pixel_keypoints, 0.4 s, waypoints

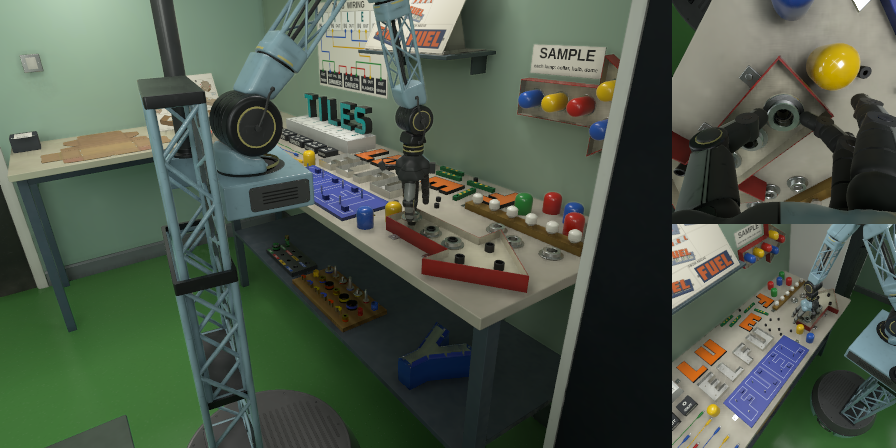R 230 -43 1417, 4 91 42, 29 -41 86, 42, tips 0 -34 176, 30 96 176, 0 32 178, -30 97 176. Camera 630, -4 -91 -42

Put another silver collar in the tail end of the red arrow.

R575426502573486506576478497t500507498i500500500m500488496r500500500
